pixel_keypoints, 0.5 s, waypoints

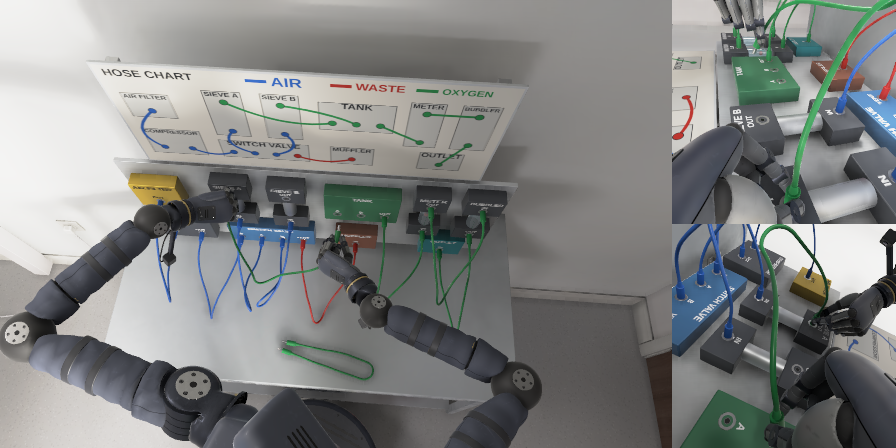R 2 38 1203, 10 -76 65, -99 -10 5, 1, tips 16 36 124, 16 58 125, 7 45 63, -10 43 56, -22 42 51. L -264 -57 1222, 10 -39 91, -99 -10 7, 1, tips 18 -35 123, 17 -57 125, 6 -45 62, -11 -43 56, -22 -42 51. Base. Camera 1442, -1 -42 -91

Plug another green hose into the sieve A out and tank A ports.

R495580503502519503497519503t502528488i506470485m500500500r500500500l501499501 L378494500390465499396466500t500473488i505530484m500500500r501501501l500500500 B501500500
